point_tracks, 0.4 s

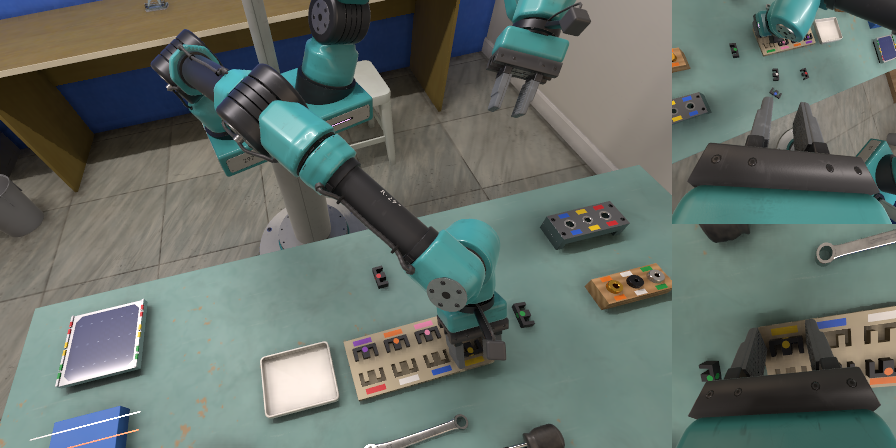R 231 212 601, 20 90 38, -97 24 -7, 50. L 274 -189 571, -28 94 18, -95 -30 9, 28. Camera 663, -9 -59 -80
0: (468.6, 289.9, 0.555)
1: (492.3, 344.0, 0.603)
2: (453.1, 355.1, 0.599)
10: (535.8, 25.7, 0.550)
11: (492.4, 100.3, 0.573)
12: (522.3, 108.4, 0.569)

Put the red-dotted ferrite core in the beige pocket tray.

0: (469.4, 287.0, 0.549)
1: (495.3, 341.5, 0.597)
2: (451.6, 353.8, 0.591)
10: (535.8, 25.7, 0.550)
11: (492.4, 100.3, 0.573)
12: (522.3, 108.3, 0.569)
